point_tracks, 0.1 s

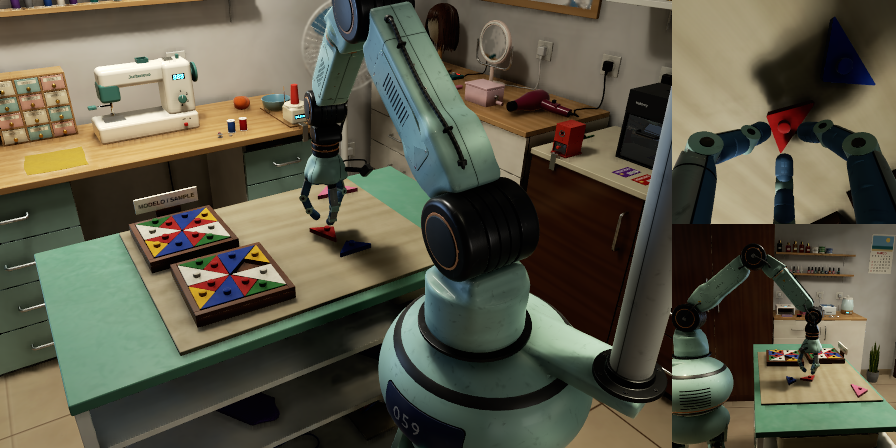R -21 -21 1326, 1 88 47, -64 37 -67, 30, tips 0 -23 147, 20 12 146, -20 12 146. Base. Camera 672, -1 -88 -48
0: (324.8, 164.6, 1.269)
1: (332.8, 209.7, 1.342)
2: (318.5, 217.5, 1.309)
3: (0.000, -0.023, 0.147)
4: (0.020, 0.012, 0.146)
5: (-0.020, 0.012, 0.146)
base: (0.000, 0.000, 0.000)

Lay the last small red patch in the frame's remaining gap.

0: (324.8, 165.9, 1.269)
1: (333.0, 210.7, 1.343)
2: (318.6, 218.7, 1.310)
